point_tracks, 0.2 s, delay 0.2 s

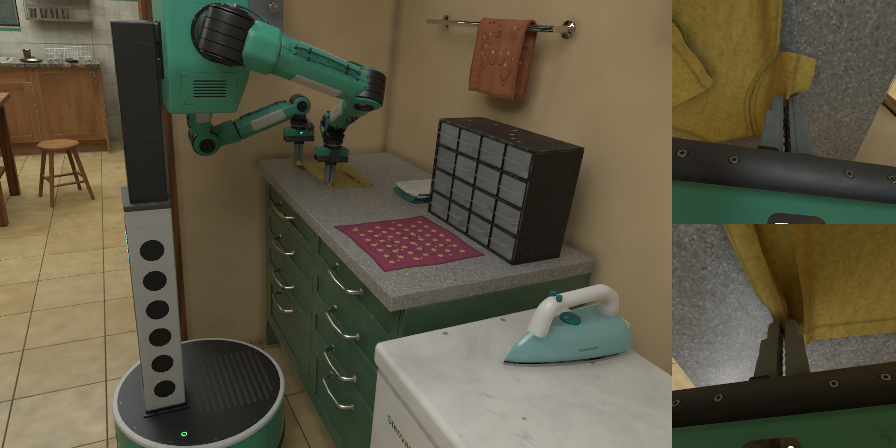R -26 -153 1825, -11 93 35, 94 -2 35, 4. L -146 -252 1999, -5 93 38, -94 8 -33, 3. Base. Camera 1485, 5 -92 -38
0: (331.3, 146.5, 1.783)
1: (324.4, 179.8, 1.821)
2: (330.9, 179.8, 1.829)
10: (298.1, 127.1, 1.954)
11: (294.5, 158.0, 1.995)
12: (300.2, 157.8, 2.003)
base: (0.000, 0.000, 0.000)

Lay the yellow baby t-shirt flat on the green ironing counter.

0: (338.4, 144.4, 1.789)
1: (328.6, 177.2, 1.822)
2: (335.3, 177.9, 1.831)
10: (307.8, 121.5, 1.960)
11: (303.9, 152.5, 2.000)
12: (308.9, 152.4, 2.007)
base: (0.000, 0.000, 0.001)
